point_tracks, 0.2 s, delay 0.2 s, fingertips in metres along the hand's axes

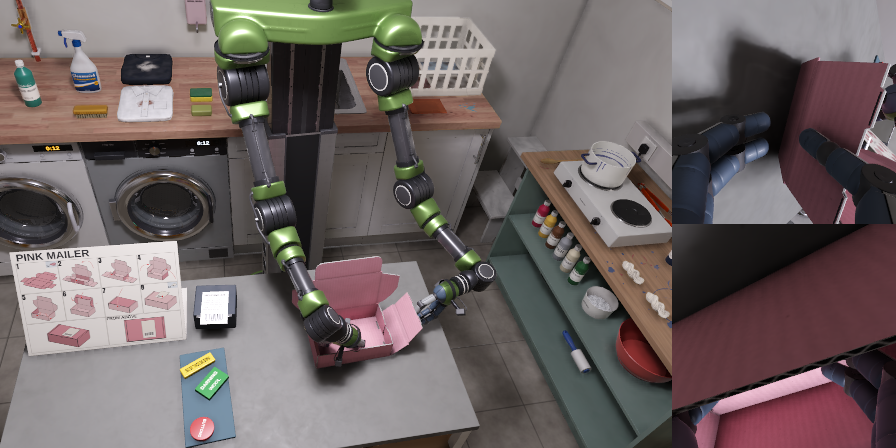R 14 351 1544, -10 37 92, -98 -18 -3, 60, tips 0 -39 145, 12 39 147, -12 38 146. L 245 282 1580, -74 66 16, -49 -37 -79, 24, tips 0 21 146, 12 -19 146, -12 -19 146. Base. Camera 1354, 9 -71 -70
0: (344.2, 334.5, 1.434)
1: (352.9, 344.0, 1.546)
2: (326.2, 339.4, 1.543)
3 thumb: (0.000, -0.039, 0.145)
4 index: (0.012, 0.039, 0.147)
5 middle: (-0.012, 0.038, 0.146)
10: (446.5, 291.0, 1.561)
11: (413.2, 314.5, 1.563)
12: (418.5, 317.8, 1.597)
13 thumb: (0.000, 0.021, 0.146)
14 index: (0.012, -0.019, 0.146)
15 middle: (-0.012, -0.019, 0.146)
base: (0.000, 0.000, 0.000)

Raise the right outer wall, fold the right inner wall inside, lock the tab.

0: (342.9, 336.6, 1.443)
1: (349.4, 345.1, 1.555)
2: (328.0, 341.8, 1.553)
3 thumb: (0.000, -0.034, 0.146)
4 index: (0.012, 0.021, 0.146)
5 middle: (-0.012, 0.038, 0.147)
10: (434.1, 295.4, 1.538)
11: (398.9, 317.1, 1.544)
12: (405.0, 321.0, 1.577)
14 index: (0.012, -0.020, 0.146)
15 middle: (-0.012, -0.020, 0.146)
